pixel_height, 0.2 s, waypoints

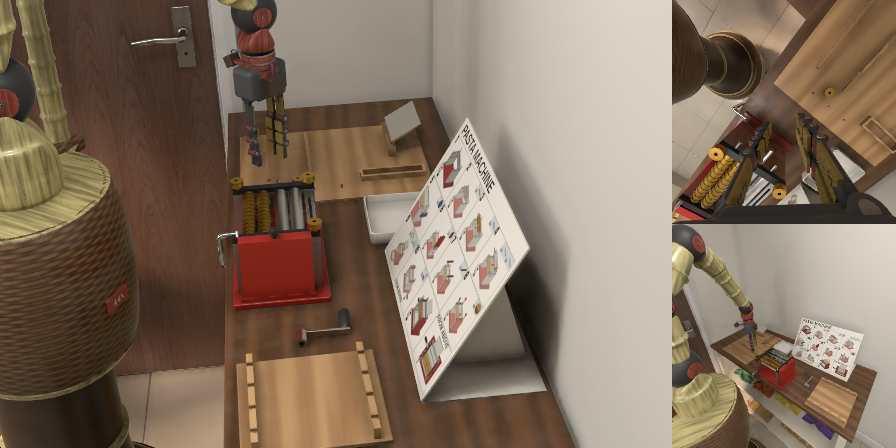R -175 878 1703, 0 100 -1, 69 1 73, 40. Base. Camera 1026, -2 52 85, 100 5 0

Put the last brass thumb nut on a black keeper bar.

R271149138500480499500 B500500500
